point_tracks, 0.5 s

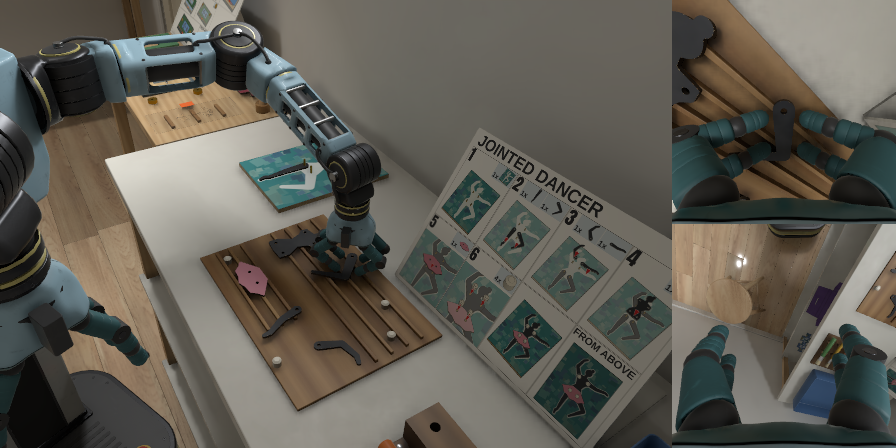R -235 142 478, -2 79 62, 61 -48 64, 112, tips 19 -66 131, 19 66 131, -19 66 131, -19 -66 131. L 25 84 1039, -2 79 62, 97 16 -18, 26, tips 19 21 109, 19 -21 109, -19 -21 109, -19 21 109. Base. Camera 711, 2 -79 -62
0: (12.0, 288.5, 0.404)
1: (-19.1, 446.1, 0.437)
2: (124.1, 341.9, 0.520)
3: (0.019, -0.066, 0.131)
4: (0.019, 0.066, 0.131)
5: (-0.019, 0.066, 0.131)
6: (-0.019, -0.066, 0.131)
10: (350.5, 216.7, 0.965)
11: (360.5, 270.5, 1.035)
12: (336.4, 266.1, 1.043)
13: (0.019, 0.021, 0.109)
14: (0.019, -0.021, 0.109)
15: (-0.019, -0.021, 0.109)
16: (-0.019, 0.021, 0.109)
base: (0.000, 0.000, 0.000)

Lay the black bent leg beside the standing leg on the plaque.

0: (11.9, 288.7, 0.405)
1: (-19.0, 446.3, 0.437)
2: (124.1, 342.0, 0.520)
10: (350.7, 216.7, 0.965)
11: (356.6, 269.8, 1.036)
12: (340.6, 266.9, 1.042)
13: (0.019, 0.012, 0.109)
14: (0.019, -0.013, 0.109)
15: (-0.019, -0.020, 0.109)
16: (-0.019, 0.013, 0.109)
